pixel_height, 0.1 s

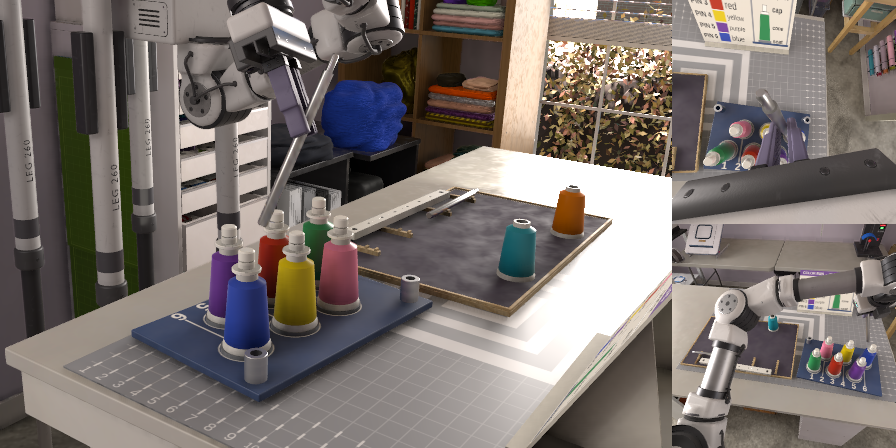R -30 174 834, 35 86 -37, -34 -24 -91, 11. Base. Camera 436, 1 32 95, 100 -4 0

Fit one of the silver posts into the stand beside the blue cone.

R286123271501512483489
